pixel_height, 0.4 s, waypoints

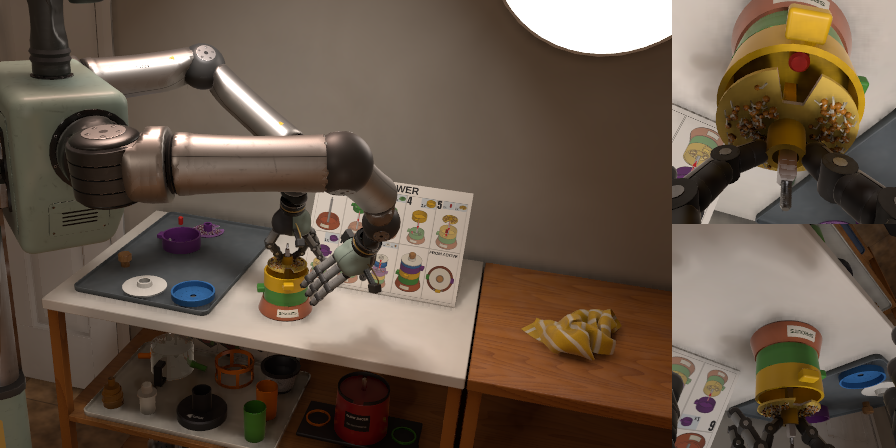R 49 769 1459, -32 84 44, -81 0 -59, 126, tips 0 -75 145, 23 74 147, 0 74 147, -23 74 147. L -71 786 1629, -6 95 32, -98 2 -22, 19, tips 0 20 144, 23 -84 143, 0 -16 146, -23 -78 145. Base. Camera 937, 2 39 92, 100 -6 0

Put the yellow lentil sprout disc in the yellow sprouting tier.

R337282168500500500500t500500500i500500500m500500500r500500500 L287255144500500500485t500489495i500495497m500519492r500499499 B500500500
